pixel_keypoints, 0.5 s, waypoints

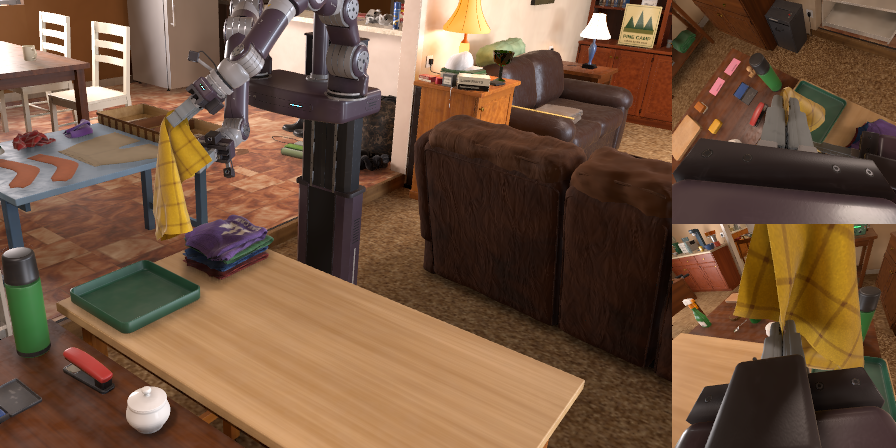R -347 -144 1602, -31 52 -79, -95 -16 27, 6. L -384 -248 1537, -78 61 10, 15 2 99, 7. Base. Camera 1711, 5 -91 -40

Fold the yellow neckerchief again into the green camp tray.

R383382501364413501357412500 L378296500341345497338343502 B500500500
